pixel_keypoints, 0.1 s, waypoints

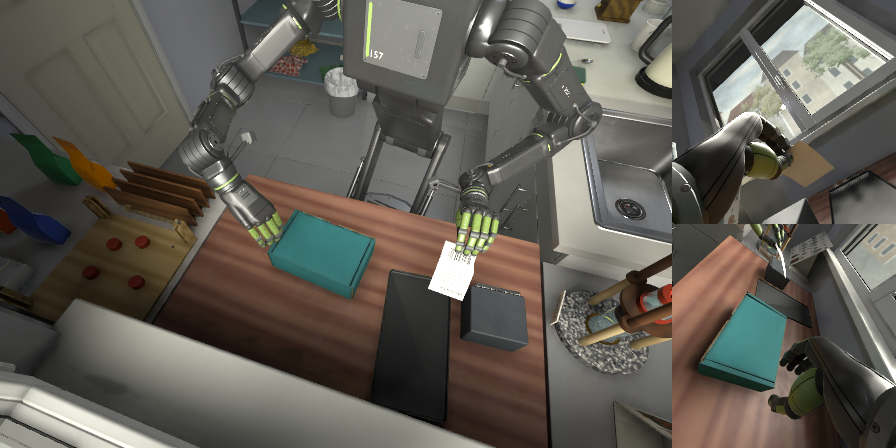R -166 8 744, 1 57 82, 81 48 -34, 47, tips 15 16 124, 21 78 125, 4 78 125, -13 78 122, -27 81 109. L 270 53 680, -30 94 -18, 14 23 96, 0, tips 16 -43 123, 21 -54 125, 4 -53 125, -12 -49 121, -28 -51 109. Base. Camera 770, -1 -55 -83

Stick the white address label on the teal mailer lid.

R418455500418493502441515498t500500500i500500500m500500500r500500500l500500500 L604464490589542490590540490t501488495i499509496m500504498r499500500l500500500 B499499500
